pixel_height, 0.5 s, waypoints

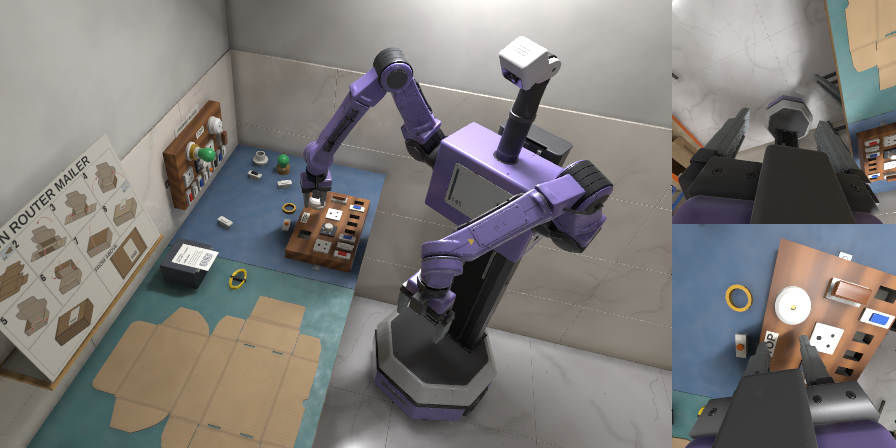R 6 1063 1206, -2 99 12, 98 -1 21, 44. L 256 888 625, 0 100 0, -69 0 72, 94. Base. Camera 1162, 5 69 72, 100 -7 0

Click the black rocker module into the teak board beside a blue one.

R273171098491433496500 L419320273 B500500500
